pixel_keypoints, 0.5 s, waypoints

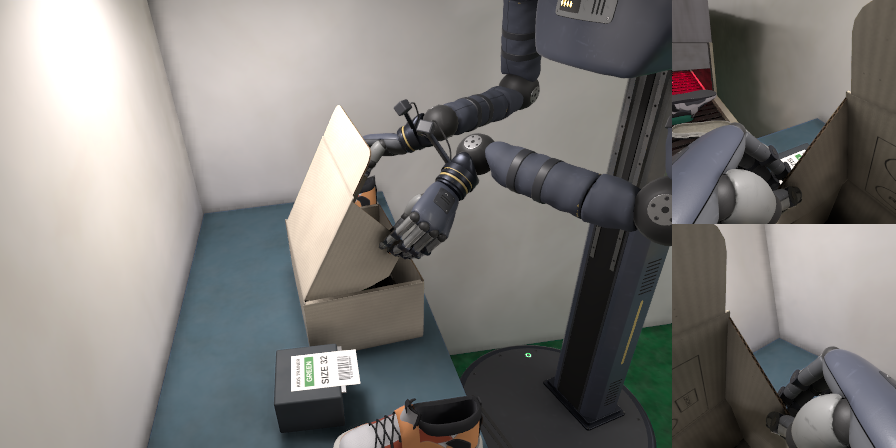R 36 -107 1090, -57 81 13, -57 -50 65, 0, tips 19 42 124, 20 55 125, 5 50 125, -12 47 119, -28 50 110. L 92 32 854, -65 63 44, 20 -41 89, 0, tips 19 -43 124, 20 -56 126, 3 -51 124, -12 -48 119, -27 -50 109. Base. Camera 718, -8 -85 -53

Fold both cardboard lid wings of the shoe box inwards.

R545360499518431499512425499t493521490i500487495m500495497r500500500l500500500 L601463499551525500550533500t493470484i499521491m501507497r500500500l500500500 B500500500
